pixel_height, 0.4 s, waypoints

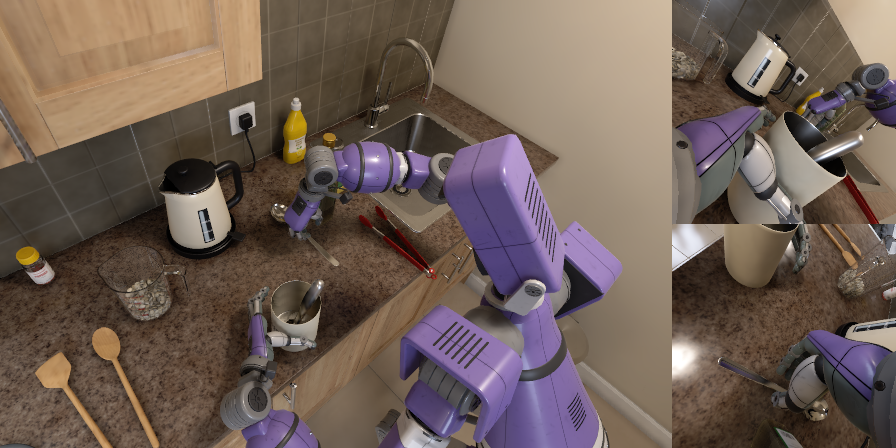R 20 811 680, 29 87 40, -71 47 -52, 26, tips 15 26 124, 24 67 125, 6 67 125, -10 40 66. L -11 814 429, 70 29 65, 68 0 -74, 96, tips 15 36 106, 21 -129 107, 4 -131 108, -13 -131 104. Camera 894, 8 76 65, 99 -10 0

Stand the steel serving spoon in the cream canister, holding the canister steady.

R308222079513491499499t500500500i500500500m500501501r500500501 L291313080t500500501i500500500m500500500r500500500
